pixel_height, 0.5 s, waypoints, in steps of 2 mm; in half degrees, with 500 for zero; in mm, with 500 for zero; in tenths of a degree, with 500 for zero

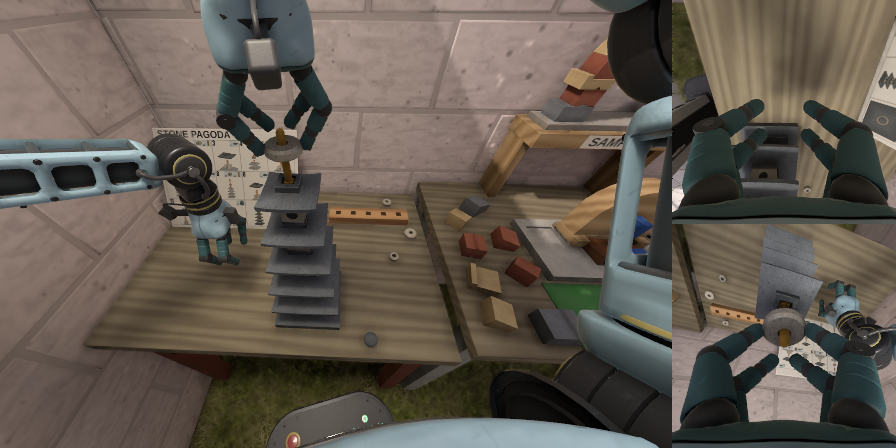R -67 123 266, -5 97 25, -97 1 -23, 39, tips 19 -27 131, 19 28 131, -19 14 128, -19 -14 128. L -233 404 296, 0 100 0, 4 0 100, 40, tips 18 28 131, 19 -28 131, -19 -28 131, -19 28 131. Base. Camera 1253, 0 73 68, 100 0 0

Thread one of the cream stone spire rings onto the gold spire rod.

R285159546500500500485t500511497i500483495m500498499r500502499 Lt500501500i500500500m500500500r500500500 B500500500
